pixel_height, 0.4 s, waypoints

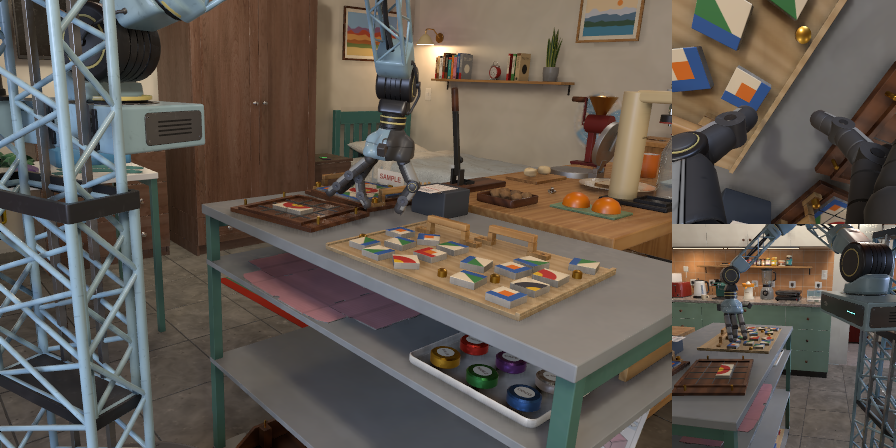R 120 288 1294, -6 100 3, -94 -7 34, 57, tips 0 -41 176, 30 125 157, 0 39 178, -30 119 162. Camera 373, 1 26 97, 100 -3 0

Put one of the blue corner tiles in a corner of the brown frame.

R428222055497482491499t500500500i500500500m500500500r500506495
